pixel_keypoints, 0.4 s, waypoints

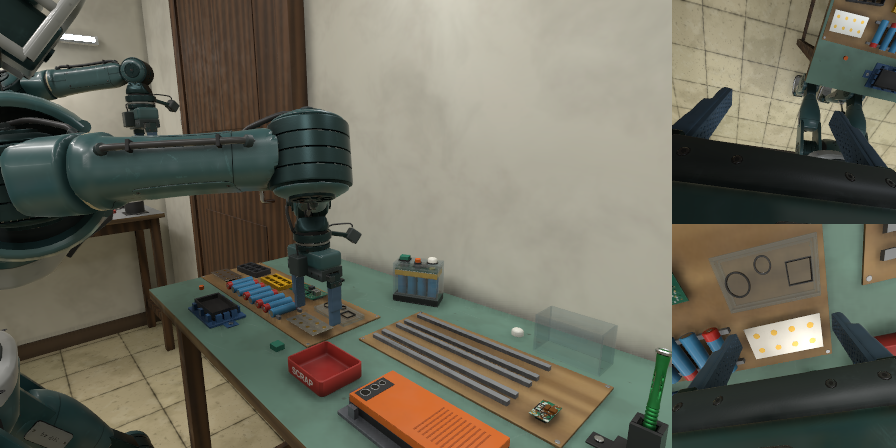R -37 161 759, 4 98 21, 62 14 -77, 102. L -483 -170 1028, 3 98 21, 62 14 -77, 110. Base. Camera 347, -3 -98 -21

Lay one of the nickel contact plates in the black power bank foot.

R477545509 L307328500 B500500500
